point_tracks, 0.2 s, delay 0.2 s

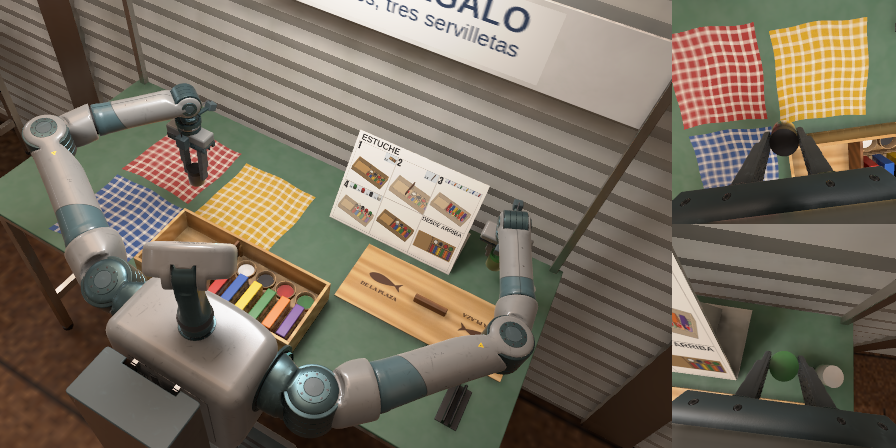R 471 92 1641, 11 35 93, 87 42 -26, 47. L -413 -155 1666, -8 64 76, 87 42 -26, 47. Base. Camera 1390, 8 -64 -77
0: (503.9, 241.7, 1.529)
1: (486.4, 249.7, 1.650)
2: (508.0, 259.8, 1.632)
10: (190.4, 139.8, 1.574)
11: (204.2, 174.9, 1.658)
12: (185.9, 166.0, 1.675)
base: (0.000, 0.000, 0.000)

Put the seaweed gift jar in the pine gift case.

0: (483.3, 244.8, 1.466)
1: (467.4, 253.5, 1.586)
2: (487.7, 263.1, 1.570)
10: (190.4, 139.8, 1.574)
11: (203.4, 174.4, 1.658)
12: (186.7, 166.3, 1.673)
